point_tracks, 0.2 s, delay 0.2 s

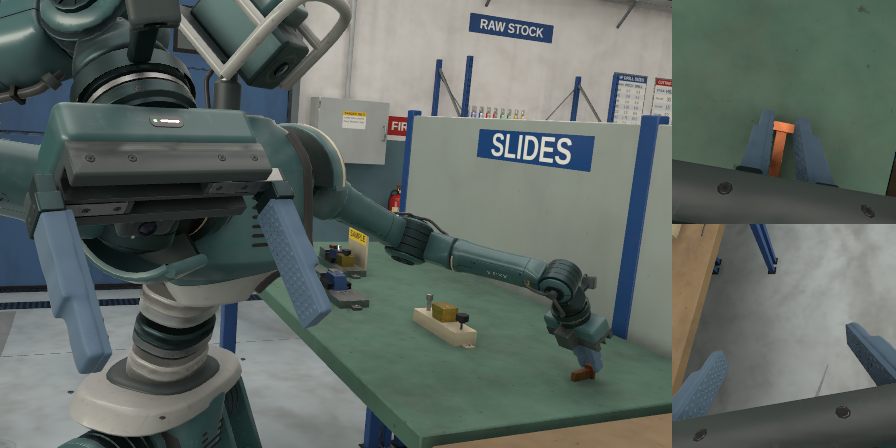R -61 47 323, 39 83 -39, -78 7 -63, 110. L 490 266 1250, 43 79 44, 54 17 -83, 19. Base. Camera 451, 7 -99 -15
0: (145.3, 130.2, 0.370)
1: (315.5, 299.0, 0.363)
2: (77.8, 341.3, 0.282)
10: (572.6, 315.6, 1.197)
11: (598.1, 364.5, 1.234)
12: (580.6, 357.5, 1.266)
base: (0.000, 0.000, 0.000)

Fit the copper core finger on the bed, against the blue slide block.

10: (577.1, 282.1, 1.188)
11: (598.3, 330.8, 1.232)
12: (589.3, 327.6, 1.249)
